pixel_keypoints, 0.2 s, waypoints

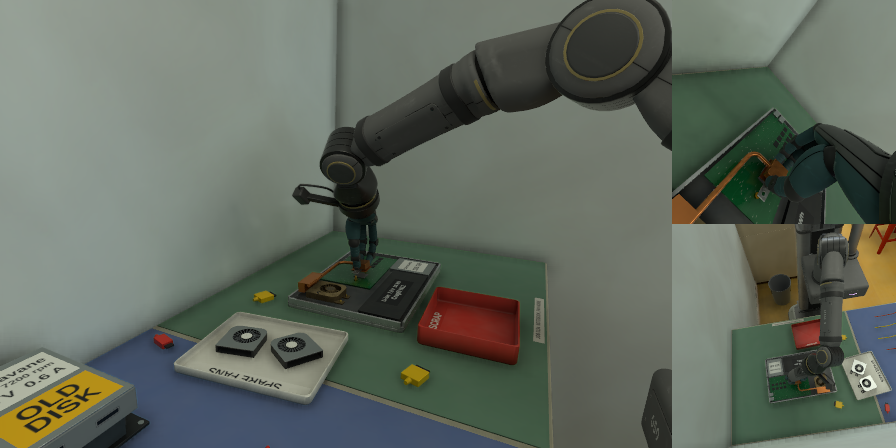R 43 63 721, -2 97 25, 41 -22 88, 17, tips 13 24 104, 18 53 105, 3 54 105. Base. Camera 284, 2 -97 -26

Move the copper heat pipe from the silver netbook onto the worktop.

R534436496528541506533536488t502518493i499489496m501494498 B500500499
